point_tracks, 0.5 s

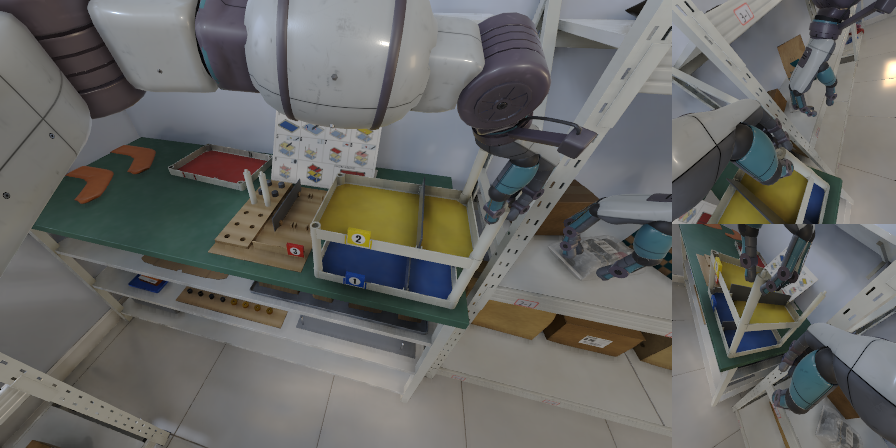R 461 64 471, 0 74 67, -42 -61 67, 34, tips 22 30 154, 29 85 155, 6 85 154. L 287 -23 452, 2 74 67, -87 35 -35, 14, tips 21 -41 153, 34 -76 155, 8 -74 154. Base. Head -1 42. Camera 593, 0 -74 -67
0: (641.8, 206.3, 0.390)
1: (606.2, 269.0, 0.453)
2: (573.8, 248.0, 0.490)
3: (0.022, 0.030, 0.154)
4: (0.029, 0.085, 0.155)
5: (0.006, 0.085, 0.154)
10: (533.8, 145.1, 0.372)
11: (493.4, 213.2, 0.446)
12: (506.1, 206.7, 0.458)
13: (0.021, -0.041, 0.153)
14: (0.034, -0.076, 0.155)
15: (0.008, -0.074, 0.154)
base: (0.000, 0.000, 0.000)
head: (-0.016, 0.734)

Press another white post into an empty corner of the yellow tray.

0: (641.7, 206.4, 0.390)
1: (606.1, 269.1, 0.453)
2: (573.7, 248.1, 0.489)
10: (534.9, 115.6, 0.353)
11: (487.2, 194.4, 0.423)
12: (510.8, 183.4, 0.444)
13: (0.021, -0.028, 0.153)
14: (0.034, -0.089, 0.155)
15: (0.009, -0.089, 0.154)
head: (-0.014, 0.734)
